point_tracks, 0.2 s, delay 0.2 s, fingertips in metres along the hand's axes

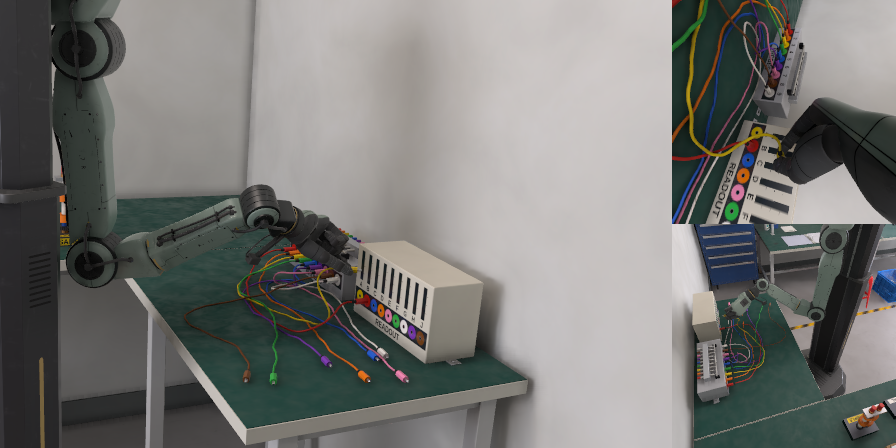R 20 92 1742, 76 63 15, 4 -27 96, 0, tips 19 44 148, 22 69 150, 9 54 76, -14 52 67. Base. Camera 663, 8 -96 -26
0: (301.0, 230.8, 1.725)
1: (344.3, 267.6, 1.733)
2: (344.5, 264.5, 1.752)
3 thumb: (0.019, 0.044, 0.148)
4 index: (0.022, 0.069, 0.150)
5 middle: (0.009, 0.054, 0.076)
6 ring: (-0.014, 0.052, 0.067)
base: (0.000, 0.000, 0.000)

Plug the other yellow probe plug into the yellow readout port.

0: (296.4, 251.5, 1.739)
1: (339.0, 283.0, 1.776)
2: (335.7, 280.7, 1.795)
3 thumb: (0.024, 0.076, 0.134)
4 index: (0.027, 0.039, 0.136)
5 middle: (0.009, 0.053, 0.077)
6 ring: (-0.014, 0.051, 0.068)
